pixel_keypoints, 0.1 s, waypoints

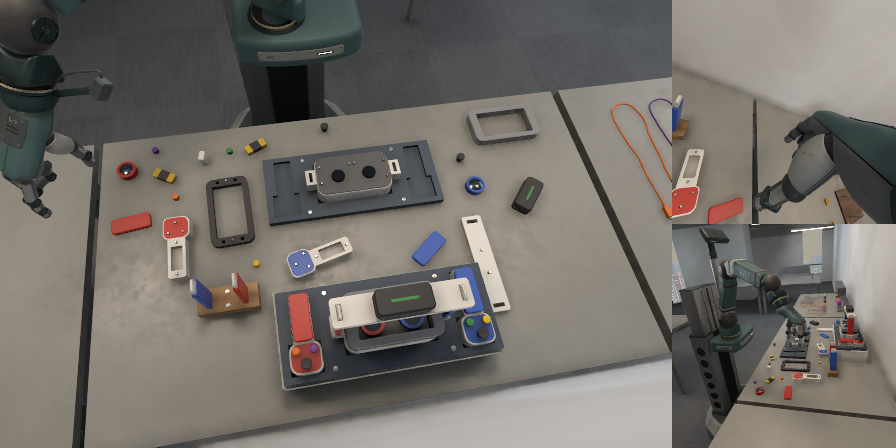R -410 -59 621, -4 38 92, -45 82 -36, 58, tips 15 -3 124, 15 96 125, 6 44 74. Base. Camera 826, 3 -39 -92

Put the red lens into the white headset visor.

R192365570254407553228453563t500515501i501485501m500500498
